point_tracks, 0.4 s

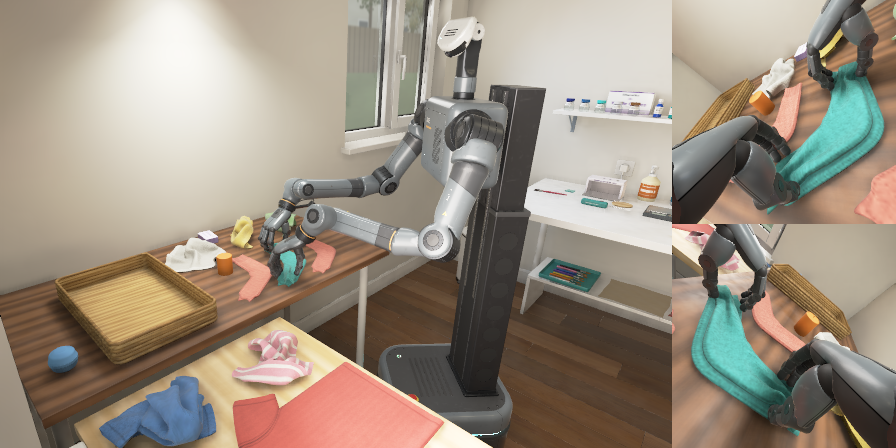R -208 82 1492, -1 94 35, -70 24 -67, 37, tips 16 20 124, 26 74 125, 6 74 125, -15 74 121. L -151 146 1318, -2 93 36, 99 8 -14, 38, tips 16 -20 123, 26 -74 125, 6 -74 125, -15 -75 121. Base. Camera 1378, 2 -93 -36
0: (275.6, 214.2, 1.450)
1: (283.1, 243.8, 1.512)
2: (270.3, 248.3, 1.473)
3: (0.016, 0.020, 0.124)
4: (0.026, 0.074, 0.125)
5: (0.006, 0.074, 0.125)
6: (-0.015, 0.074, 0.121)
10: (286.3, 234.1, 1.274)
11: (296.1, 270.1, 1.314)
12: (278.2, 268.4, 1.321)
13: (0.016, -0.020, 0.123)
14: (0.026, -0.074, 0.125)
15: (0.006, -0.074, 0.125)
16: (-0.015, -0.075, 0.121)
base: (0.000, 0.000, 0.000)

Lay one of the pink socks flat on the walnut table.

0: (275.7, 213.6, 1.449)
1: (283.8, 242.9, 1.513)
2: (269.7, 247.9, 1.470)
3: (0.016, 0.017, 0.124)
4: (0.026, 0.076, 0.125)
5: (0.006, 0.077, 0.125)
6: (-0.015, 0.077, 0.121)
10: (286.2, 233.7, 1.274)
11: (296.8, 269.8, 1.312)
12: (277.1, 267.9, 1.321)
13: (0.016, -0.017, 0.123)
14: (0.026, -0.077, 0.125)
15: (0.006, -0.077, 0.125)
16: (-0.015, -0.077, 0.121)
